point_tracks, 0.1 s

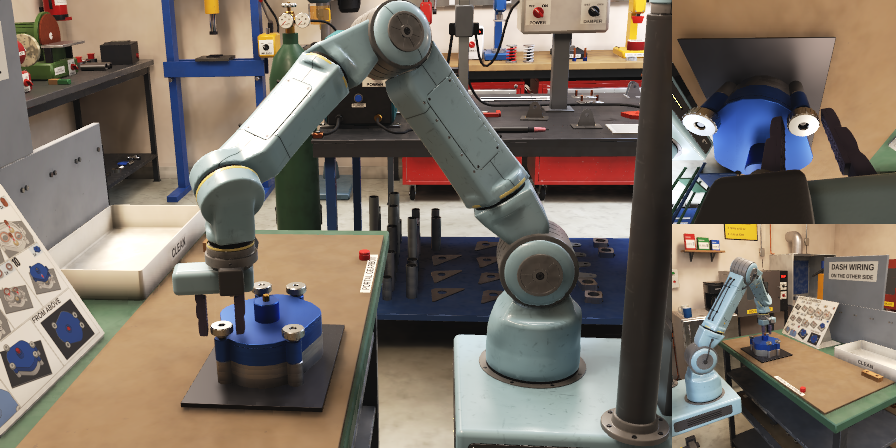R -137 137 1120, 2 95 30, -100 5 -8, 37. Base. Camera 563, -3 -95 -30
0: (229.4, 239.9, 1.084)
1: (255.6, 322.1, 1.123)
2: (213.5, 324.4, 1.118)
base: (0.000, 0.000, 0.000)

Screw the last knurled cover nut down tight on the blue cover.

0: (228.1, 237.4, 1.091)
1: (252.2, 315.8, 1.141)
2: (213.8, 325.2, 1.113)
